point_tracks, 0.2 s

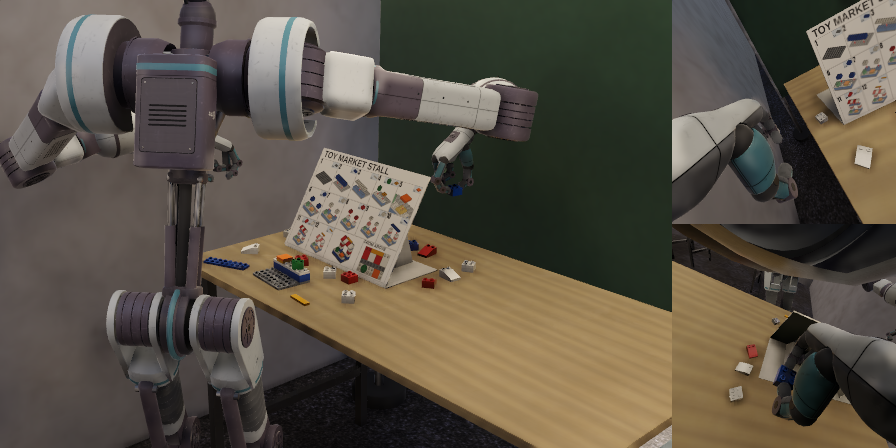R 311 -85 2220, 8 97 24, -86 19 -47, 14, tips 24 34 133, 26 81 135, 8 56 79. L -337 -125 2424, 6 98 21, -75 18 -64, 24, tips 24 -27 133, 25 -89 135, 9 -55 92. Base. Camera 826, 0 -95 -32
0: (450.0, 146.3, 2.192)
1: (457.3, 190.0, 2.228)
2: (447.2, 192.1, 2.212)
3: (0.024, 0.034, 0.133)
4: (0.026, 0.081, 0.135)
5: (0.008, 0.056, 0.079)
10: (215.1, 138.5, 2.399)
11: (212.4, 180.9, 2.410)
12: (225.0, 178.7, 2.438)
13: (0.024, -0.027, 0.133)
14: (0.025, -0.089, 0.135)
15: (0.009, -0.055, 0.092)
base: (0.000, 0.000, 0.000)

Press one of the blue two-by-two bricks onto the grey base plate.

0: (447.1, 126.3, 2.171)
1: (452.6, 171.0, 2.205)
2: (447.1, 172.4, 2.194)
3: (0.025, 0.045, 0.129)
4: (0.028, 0.069, 0.130)
5: (0.009, 0.056, 0.079)
10: (215.1, 138.6, 2.399)
11: (212.3, 181.0, 2.410)
12: (225.0, 178.8, 2.438)
13: (0.024, -0.028, 0.134)
